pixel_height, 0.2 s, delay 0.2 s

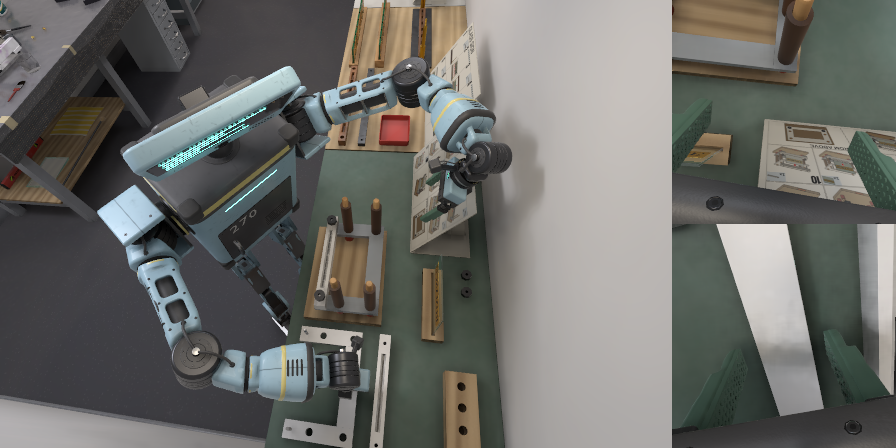R -62 1044 131, 0 100 0, 99 0 -14, 63. L 172 789 545, -49 86 12, 24 1 97, 110. Base. Camera 1084, -8 85 52, 100 9 0

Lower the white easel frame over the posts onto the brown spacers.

R349384015500500499500 L428198295
